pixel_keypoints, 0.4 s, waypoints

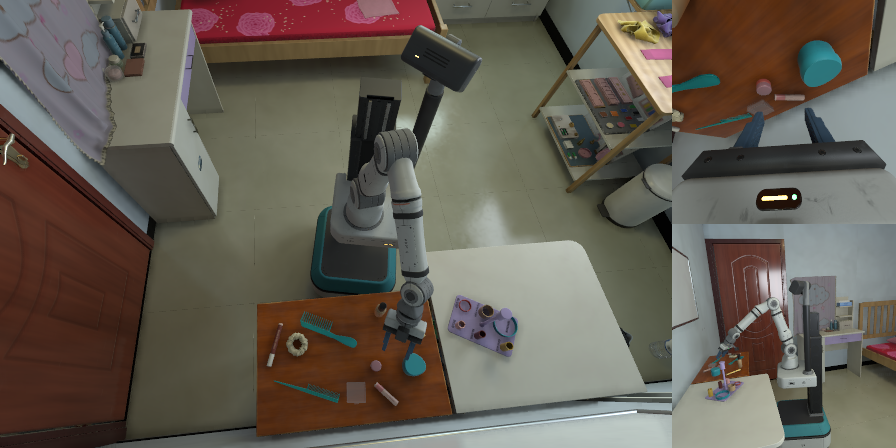R 178 373 1020, -17 88 45, 92 31 -25, 59. Base. Camera 1194, 2 -44 -90

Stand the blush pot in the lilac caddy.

R555650509531689501556703511 B500500500
